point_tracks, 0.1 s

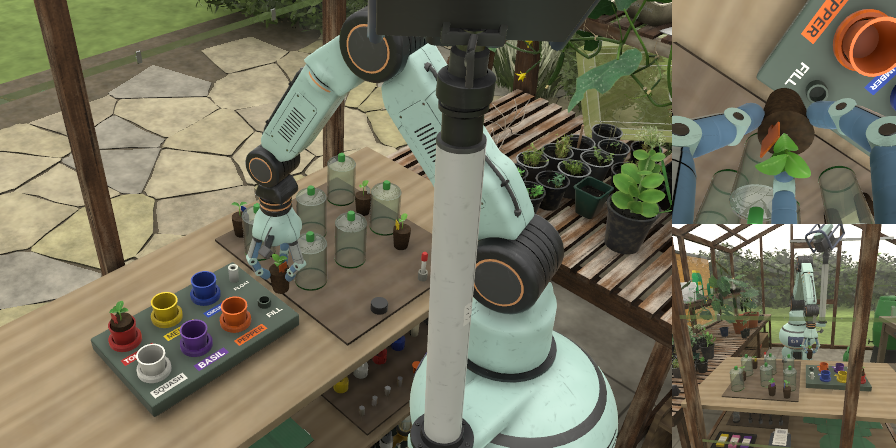R -110 89 1413, 0 80 61, -77 -39 51, 36, tips 0 -25 147, 23 14 146, -22 13 146. Base. Camera 1076, 1 -80 -60
0: (275.8, 219.3, 1.340)
1: (289.3, 274.0, 1.399)
2: (268.6, 262.1, 1.427)
3: (0.000, -0.025, 0.147)
4: (0.023, 0.014, 0.146)
5: (-0.022, 0.013, 0.146)
base: (0.000, 0.000, 0.000)

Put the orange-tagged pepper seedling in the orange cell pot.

0: (250.4, 223.2, 1.327)
1: (261.9, 276.8, 1.389)
2: (246.8, 267.8, 1.410)
3: (0.000, -0.019, 0.145)
4: (0.017, 0.010, 0.144)
5: (-0.016, 0.009, 0.144)
